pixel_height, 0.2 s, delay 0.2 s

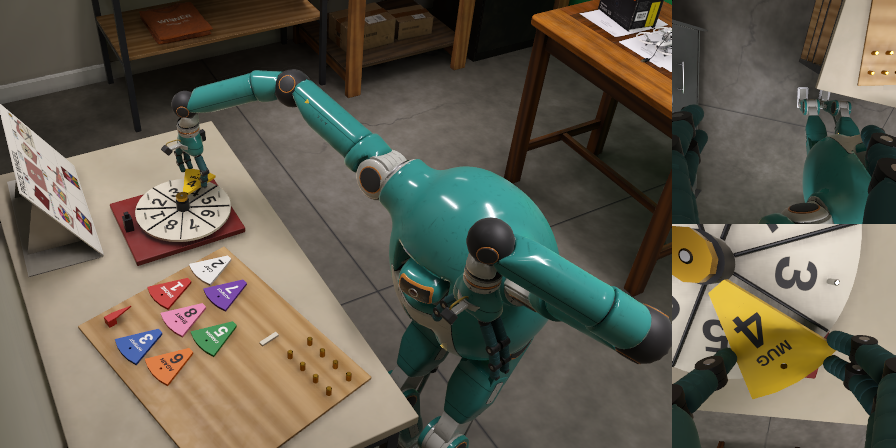R -362 1338 1699, 0 100 3, -64 -3 77, 74, tips 0 -49 145, 12 43 146, -12 42 147. L 255 1015 844, 0 100 0, -62 0 79, 126, tips 0 75 145, 12 -74 147, -12 -74 147. Base. Camera 1426, 2 67 75, 100 -3 0

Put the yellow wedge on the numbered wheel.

R193175078499499500485t500507500i500495500m500493499 L467340411
